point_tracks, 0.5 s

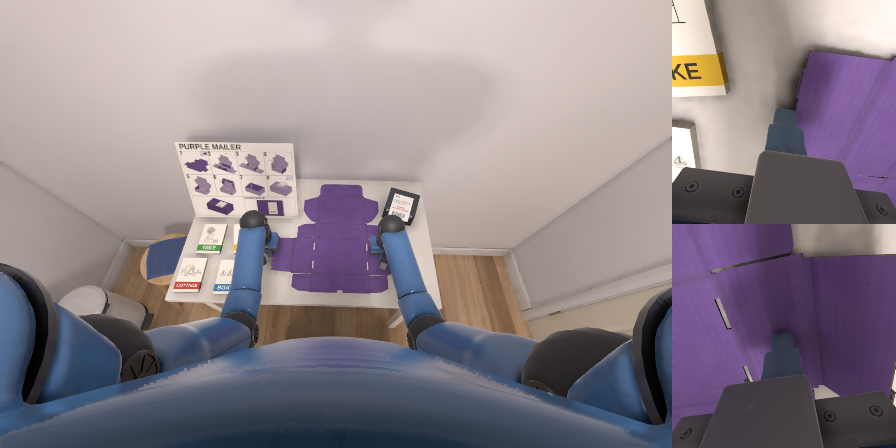R 166 121 953, 0 50 86, 100 3 -2, 0. L -243 107 952, 0 50 87, 100 3 -2, 0. Base. Camera 1699, 0 -50 -86
0: (384.7, 241.3, 0.849)
1: (376.7, 255.4, 0.953)
2: (382.1, 255.5, 0.953)
10: (261.5, 237.3, 0.848)
11: (272.3, 251.9, 0.951)
12: (267.0, 251.7, 0.952)
base: (0.000, 0.000, 0.000)

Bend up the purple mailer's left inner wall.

0: (384.5, 241.9, 0.853)
1: (376.4, 256.0, 0.957)
2: (381.8, 256.1, 0.957)
10: (260.6, 233.3, 0.825)
11: (274.9, 248.7, 0.927)
12: (269.5, 248.8, 0.929)
